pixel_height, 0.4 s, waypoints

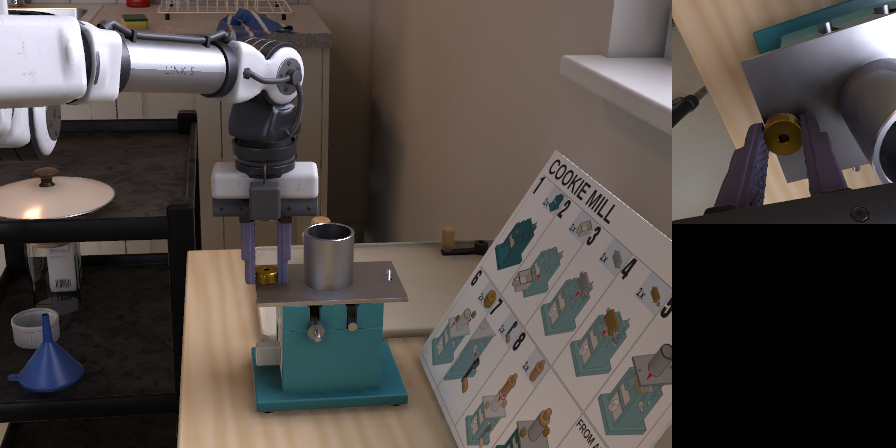R -69 408 934, 0 100 1, 100 0 6, 24. Base. Camera 554, 1 35 94, 100 -2 0

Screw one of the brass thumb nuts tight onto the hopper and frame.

R264269146500533501510
